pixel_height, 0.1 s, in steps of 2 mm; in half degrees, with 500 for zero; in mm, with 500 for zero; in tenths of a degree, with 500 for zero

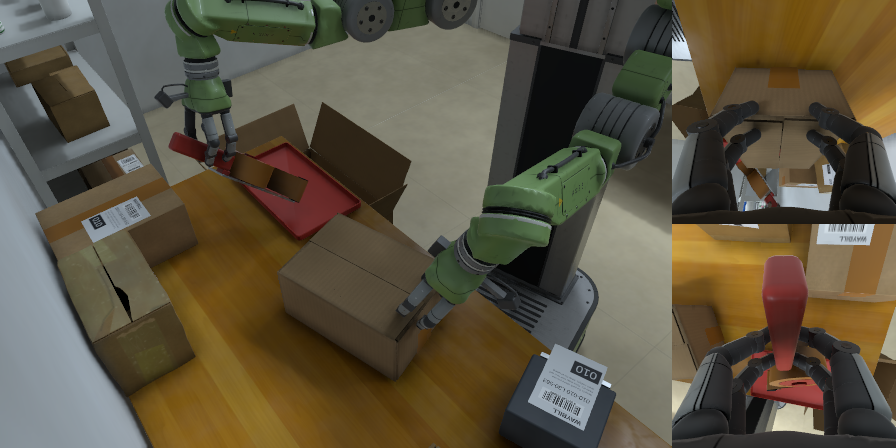R -277 585 828, -6 97 -25, -68 15 72, 15, tips 18 -16 145, 18 15 146, -18 15 146, -18 -16 146. L 92 664 522, -35 90 25, -59 -1 -81, 55, tips 18 35 146, 18 -36 147, -18 -36 146, -18 36 147. Base. Camera 1536, -5 69 73, 100 7 0

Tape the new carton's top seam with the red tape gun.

R210153476475515496485t500526486i500463478m500460475r500539475 L424300432499500499499t500500500i500500500m500499501r500502501 B500500500
